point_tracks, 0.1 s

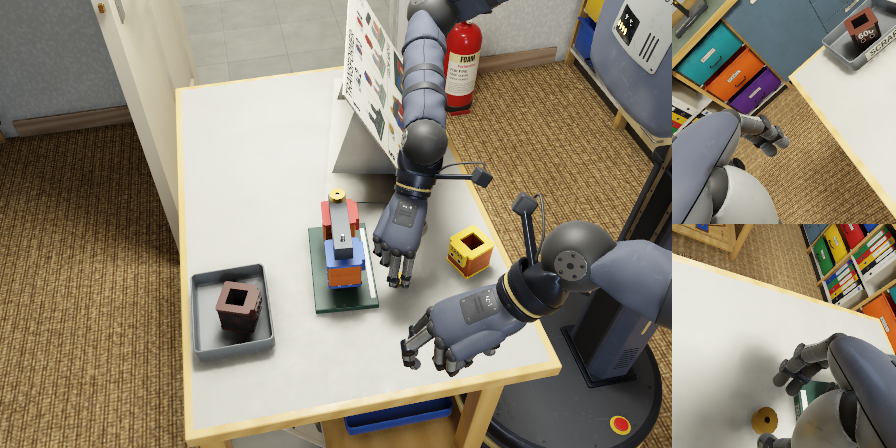R 121 76 1049, 3 66 75, -38 70 -60, 42, tips 15 18 124, 24 75 125, 6 75 125, -10 40 66, -21 39 60. L 146 161 769, 3 66 75, 99 -9 5, 81, tips 15 1 124, 24 -94 125, 6 -95 126, -10 -40 66, -21 -39 60. Base. Camera 888, -3 -66 -75
0: (409.7, 220.7, 0.959)
1: (410.5, 253.7, 1.068)
2: (399.5, 280.7, 1.030)
3: (0.015, 0.018, 0.124)
4: (0.024, 0.075, 0.125)
5: (0.006, 0.075, 0.125)
6: (-0.010, 0.040, 0.066)
7: (-0.021, 0.039, 0.060)
10: (463.1, 295.7, 0.679)
11: (489.7, 346.2, 0.771)
12: (411.2, 354.4, 0.766)
13: (0.015, 0.001, 0.124)
14: (0.024, -0.094, 0.125)
15: (0.006, -0.095, 0.126)
16: (-0.010, -0.040, 0.066)
17: (-0.021, -0.039, 0.060)
base: (0.000, 0.000, 0.000)

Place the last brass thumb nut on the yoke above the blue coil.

0: (405.5, 227.4, 0.977)
1: (406.3, 260.1, 1.084)
2: (396.1, 284.8, 1.049)
3: (0.015, 0.022, 0.124)
4: (0.024, 0.072, 0.125)
5: (0.006, 0.071, 0.125)
6: (-0.010, 0.041, 0.066)
10: (462.8, 295.4, 0.680)
11: (489.4, 345.9, 0.772)
12: (411.0, 354.1, 0.767)
14: (0.024, -0.095, 0.125)
16: (-0.010, -0.041, 0.066)
